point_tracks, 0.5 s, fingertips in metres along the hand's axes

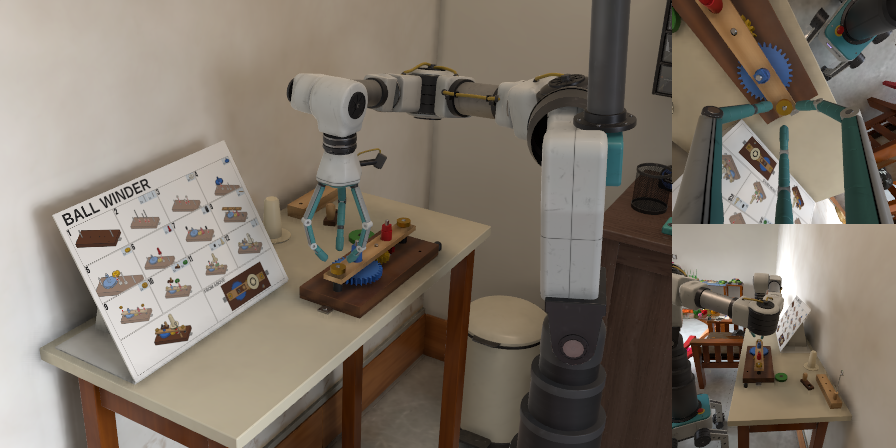R 4 52 1680, -1 91 43, -11 42 -90, 41, tips 0 -27 199, 23 13 200, -23 13 200. Base. Camera 869, 1 -90 -43
0: (337.9, 191.7, 1.629)
1: (338.6, 244.1, 1.708)
2: (335.2, 258.9, 1.653)
3 thumb: (0.000, -0.027, 0.199)
4 index: (0.023, 0.013, 0.200)
5 middle: (-0.023, 0.013, 0.200)
base: (0.000, 0.000, 0.000)

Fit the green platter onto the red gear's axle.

0: (345.7, 165.5, 1.684)
1: (342.0, 214.5, 1.774)
2: (347.6, 234.1, 1.695)
3 thumb: (0.000, -0.040, 0.199)
4 index: (0.035, 0.021, 0.200)
5 middle: (-0.035, 0.020, 0.200)
